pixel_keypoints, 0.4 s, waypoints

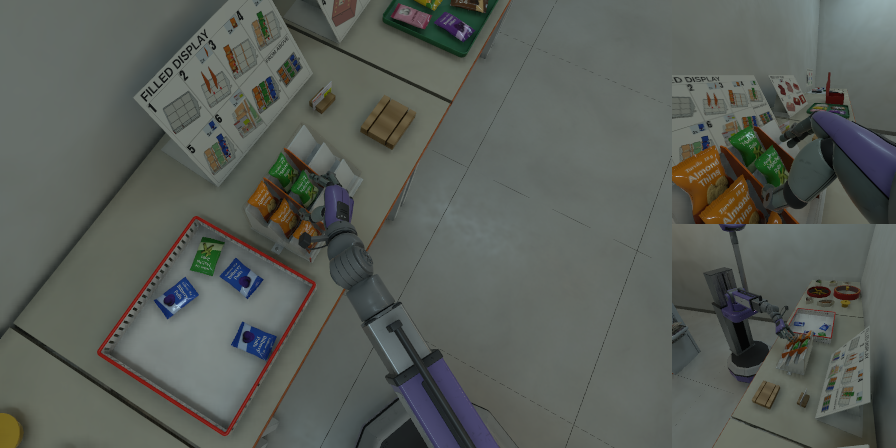R -57 -64 1042, -58 -19 80, 36 -93 4, 65, tips 15 8 122, 24 88 123, 6 87 123, -9 31 79, -19 33 71. Base. Camera 1097, 1 -34 -94

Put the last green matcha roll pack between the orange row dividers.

R446474429436507458431443449t500499500i500502500m500501500r500500498l501500500 B500500500
